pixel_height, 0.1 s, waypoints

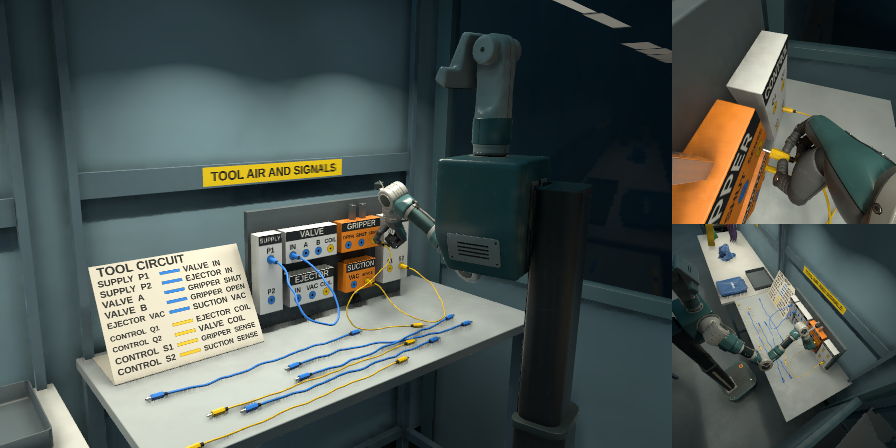R 151 447 1757, -52 83 22, 77 34 54, 1, tips 18 34 106, 18 57 108, 7 45 63, -10 43 56, -22 41 51. Base. Camera 661, 0 21 98, 100 -1 0

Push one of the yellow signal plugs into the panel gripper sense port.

R378245216500500500499t502518489i505481487m500500500r500500500l501500500 B500500500
